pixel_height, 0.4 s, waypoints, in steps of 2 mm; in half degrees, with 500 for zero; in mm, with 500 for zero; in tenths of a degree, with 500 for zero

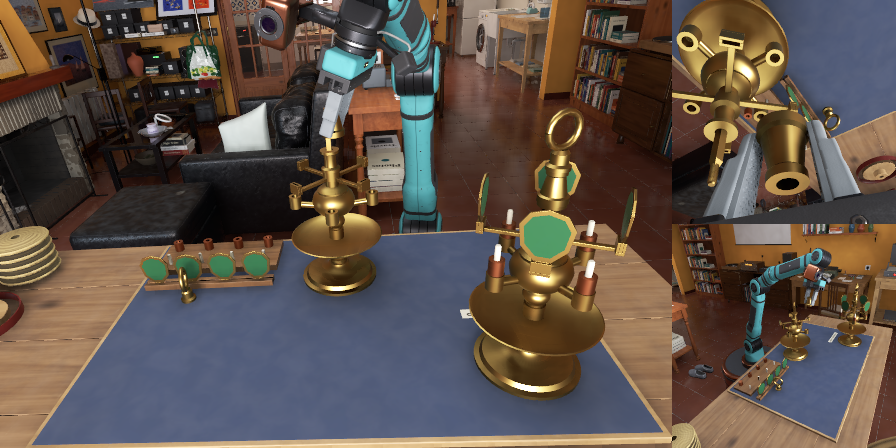R -21 196 701, -33 93 12, -35 0 -94, 35. Base. Camera 1405, -4 47 88, 100 8 0

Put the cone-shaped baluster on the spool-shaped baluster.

R323093621500479499489 B500500500
